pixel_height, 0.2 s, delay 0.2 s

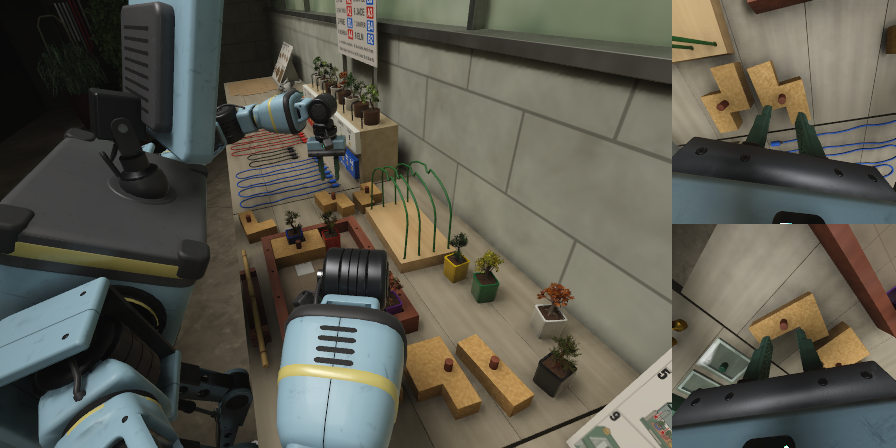R 1 488 299, 0 100 0, 26 0 97, 34. L -57 481 983, 1 100 -1, -99 1 12, 34. Base. Camera 601, -4 56 83, 100 8 0

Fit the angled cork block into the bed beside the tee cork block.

R362388091 L329175120500500500500 B500500500
